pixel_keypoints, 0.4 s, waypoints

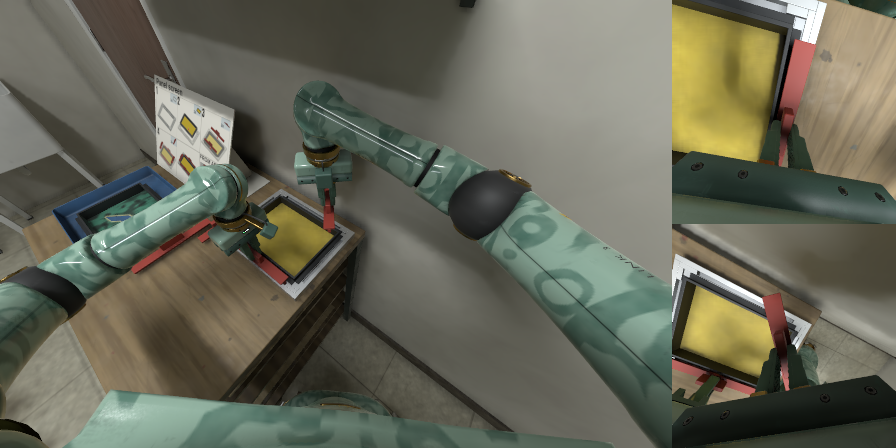R -19 -58 531, 5 60 80, 100 -7 -2, 11. L -203 69 549, 0 64 77, -62 61 -50, 11. Base. Camera 523, 0 -63 -77

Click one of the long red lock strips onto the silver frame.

R486399500487463500496461500 L402499518415548520421540510 B500500500
